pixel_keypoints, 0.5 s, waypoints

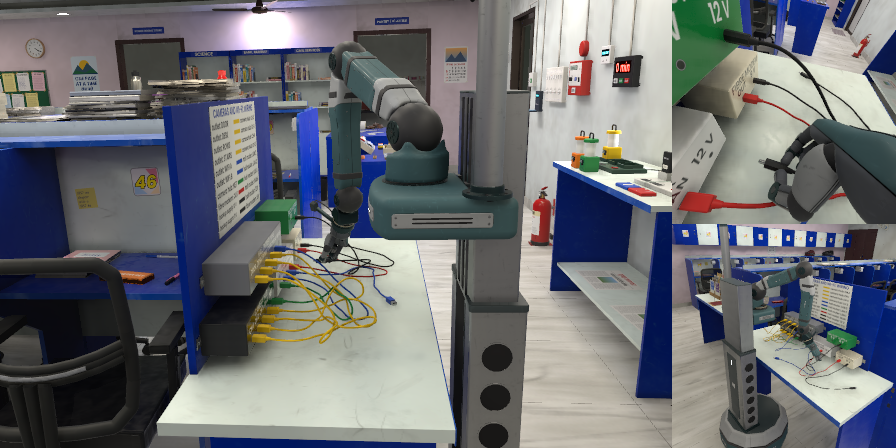R -36 119 1619, -46 89 7, 33 9 94, 2, tips 18 34 107, 19 57 108, 7 45 63. Base. Camera 546, -3 -97 -24

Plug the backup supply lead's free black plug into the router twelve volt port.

R499510504480564505482564500t500504498i501495498m500500500 B500500500
